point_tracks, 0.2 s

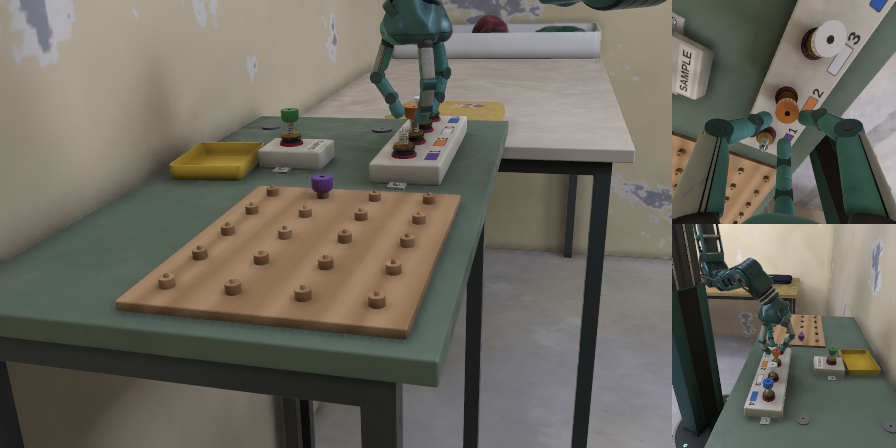R 114 -164 1048, 4 94 34, 95 8 -31, 35, tips 0 -25 153, 24 14 153, -22 12 153. Base. Camera 292, -4 -94 -34
0: (415.1, 19.9, 1.007)
1: (396.2, 106.7, 1.056)
2: (434.4, 107.8, 1.039)
3: (0.000, -0.025, 0.153)
4: (0.024, 0.014, 0.153)
5: (-0.022, 0.012, 0.153)
base: (0.000, 0.000, 0.000)

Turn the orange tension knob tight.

0: (422.7, 19.7, 1.017)
1: (404.8, 105.8, 1.066)
2: (440.5, 106.7, 1.050)
3: (0.000, -0.024, 0.153)
4: (0.020, 0.012, 0.152)
5: (-0.021, 0.013, 0.153)
